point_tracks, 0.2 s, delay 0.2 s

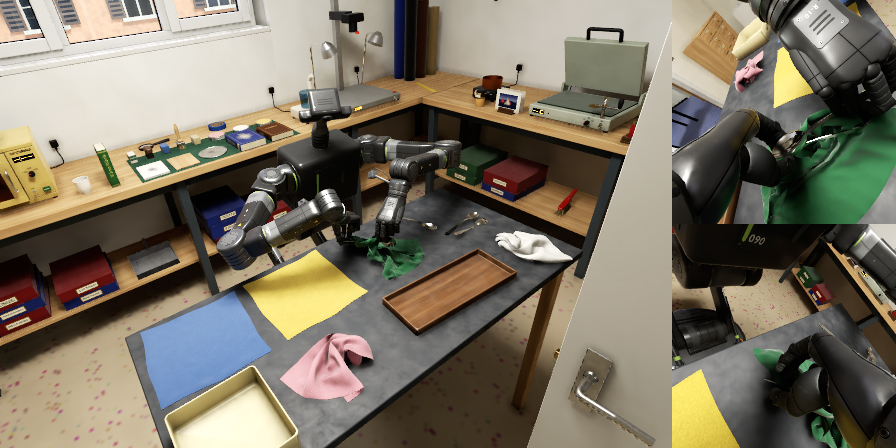R 25 50 1345, 8 84 54, 42 -52 74, 22, tips 15 28 124, 24 65 126, 6 65 126, -10 41 66, -21 39 59. L 160 43 1291, 8 84 54, 51 -50 70, 1, tips 17 -40 123, 24 -59 125, 6 -53 125, -10 -42 56, -22 -41 51. Base. Camera 823, -8 -84 -54
0: (340.1, 207.2, 1.280)
1: (340.0, 241.3, 1.330)
2: (345.0, 234.4, 1.361)
3: (0.015, 0.028, 0.124)
4: (0.024, 0.065, 0.126)
5: (0.006, 0.065, 0.126)
6: (-0.010, 0.041, 0.066)
7: (-0.021, 0.039, 0.059)
10: (384.4, 204.2, 1.225)
11: (386.1, 234.5, 1.298)
12: (383.3, 238.0, 1.283)
13: (0.017, -0.040, 0.123)
14: (0.024, -0.059, 0.125)
15: (0.006, -0.053, 0.125)
16: (-0.010, -0.042, 0.056)
17: (-0.022, -0.041, 0.051)
base: (0.000, 0.000, 0.000)

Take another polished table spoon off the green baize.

0: (339.7, 210.2, 1.283)
1: (339.7, 244.1, 1.332)
2: (344.7, 237.2, 1.363)
5: (0.006, 0.065, 0.125)
10: (384.4, 204.1, 1.225)
11: (386.0, 234.5, 1.297)
12: (383.4, 237.8, 1.283)
13: (0.017, -0.055, 0.117)
14: (0.023, -0.051, 0.122)
15: (0.006, -0.044, 0.120)
17: (-0.021, -0.041, 0.052)
